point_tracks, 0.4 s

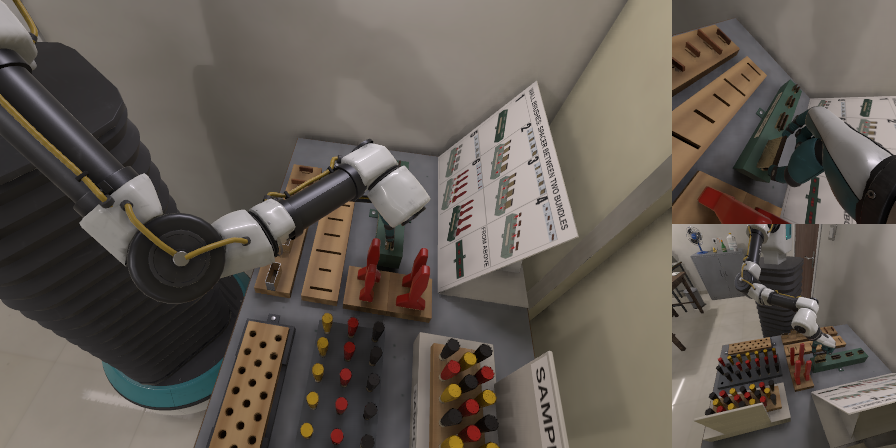R 115 -1 768, 9 62 78, 16 -78 60, 32, tips 15 14 125, 15 77 125, 6 44 63, -10 43 56, -22 42 51. Base. Camera 704, 3 -58 -81
0: (391.9, 182.0, 0.675)
1: (389.3, 232.5, 0.753)
2: (391.2, 212.8, 0.784)
3: (0.015, 0.014, 0.125)
4: (0.015, 0.077, 0.125)
5: (0.006, 0.044, 0.063)
6: (-0.010, 0.043, 0.056)
7: (-0.022, 0.042, 0.051)
base: (0.000, 0.000, 0.000)

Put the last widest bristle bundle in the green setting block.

0: (388.9, 195.4, 0.706)
1: (387.0, 239.6, 0.789)
2: (388.3, 225.9, 0.811)
3: (0.017, 0.037, 0.121)
4: (0.017, 0.056, 0.121)
5: (0.006, 0.045, 0.063)
7: (-0.021, 0.041, 0.052)
